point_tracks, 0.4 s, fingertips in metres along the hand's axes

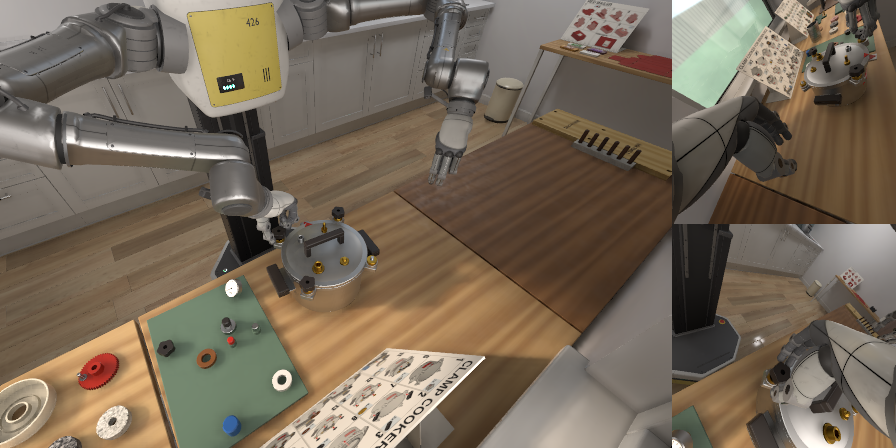R -139 17 746, -1 71 70, 47 -61 63, 41, tips 14 22 134, 26 79 136, 7 79 135, -11 43 71. L 259 -128 799, -2 71 71, 30 -67 68, 32, tips 15 -27 135, 26 -74 136, 7 -75 136, -11 -43 71. Base. Camera 703, 2 -71 -71
0: (270.9, 190.7, 0.663)
1: (269.8, 238.1, 0.727)
2: (284.7, 222.3, 0.766)
3 thumb: (0.014, 0.022, 0.134)
4 index: (0.026, 0.079, 0.136)
5 middle: (0.007, 0.079, 0.135)
6 ring: (-0.011, 0.043, 0.071)
10: (448.5, 130.5, 0.715)
11: (436.2, 167.7, 0.817)
12: (434.7, 179.0, 0.782)
13 thumb: (0.015, -0.027, 0.135)
14 index: (0.026, -0.074, 0.136)
15 middle: (0.007, -0.075, 0.136)
16 ring: (-0.011, -0.043, 0.071)
base: (0.000, 0.000, 0.000)

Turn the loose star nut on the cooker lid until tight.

0: (271.5, 190.2, 0.662)
1: (280.7, 237.9, 0.727)
2: (275.0, 220.8, 0.767)
3 thumb: (0.013, 0.022, 0.134)
10: (448.6, 130.7, 0.715)
11: (436.3, 167.9, 0.817)
12: (434.7, 179.2, 0.782)
13 thumb: (0.014, -0.027, 0.134)
15 middle: (0.007, -0.075, 0.135)
